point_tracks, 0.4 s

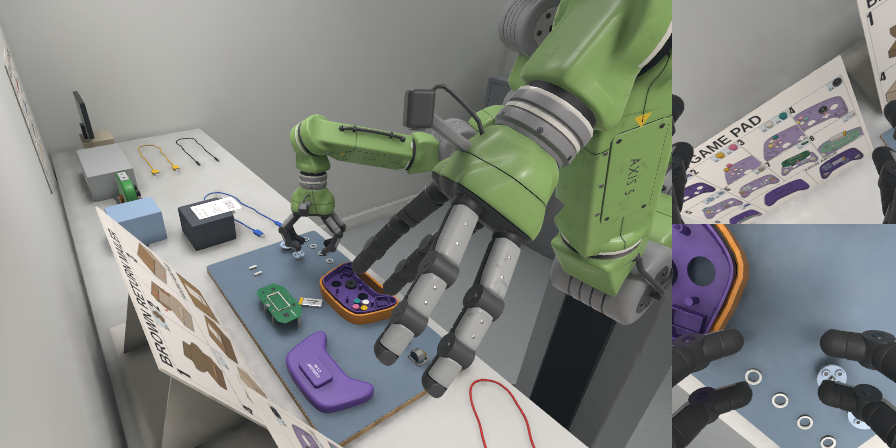R -53 57 982, -3 93 37, -99 -9 14, 45, tips 18 -32 135, 18 29 130, -18 30 130, -18 -29 130. L 44 62 329, -60 78 16, -5 -24 97, 126, tips 18 74 147, 18 -74 147, -18 -74 147, -18 74 147. Base. Camera 622, 0 -86 -51
0: (312.0, 197.9, 0.938)
1: (325.7, 249.8, 0.978)
2: (297.6, 247.1, 0.987)
3: (0.018, -0.032, 0.135)
4: (0.018, 0.029, 0.130)
5: (-0.018, 0.030, 0.130)
6: (-0.018, -0.029, 0.130)
10: (498.1, 178.0, 0.310)
11: (378.7, 271.3, 0.400)
12: (415.7, 356.5, 0.259)
13: (0.018, 0.074, 0.147)
14: (0.018, -0.074, 0.147)
15: (-0.018, -0.074, 0.147)
16: (-0.018, 0.074, 0.147)
base: (0.000, 0.000, 0.000)

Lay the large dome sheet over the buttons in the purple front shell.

0: (300.6, 195.2, 0.950)
1: (315.6, 240.7, 1.014)
2: (289.2, 242.6, 1.006)
3: (0.018, -0.031, 0.132)
4: (0.018, 0.026, 0.129)
5: (-0.018, 0.026, 0.129)
6: (-0.018, -0.026, 0.130)
10: (498.3, 178.1, 0.310)
11: (378.9, 271.4, 0.400)
12: (415.9, 356.8, 0.258)
